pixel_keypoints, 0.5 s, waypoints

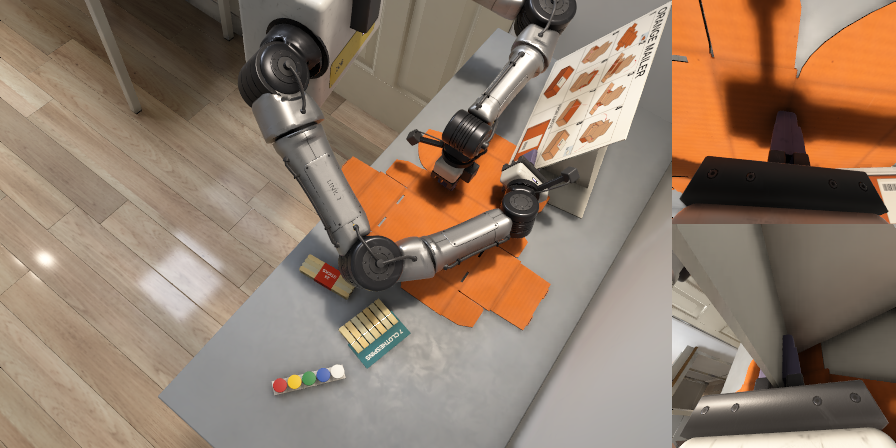R 427 -143 1203, 37 -72 60, 73 61 29, 3. L 249 -95 1220, -3 47 88, 64 -67 37, 0. Base. Camera 1893, 6 -47 -88

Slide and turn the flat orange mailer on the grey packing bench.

R689454504697396504701404503 L615393516606434516599444513 B500500500
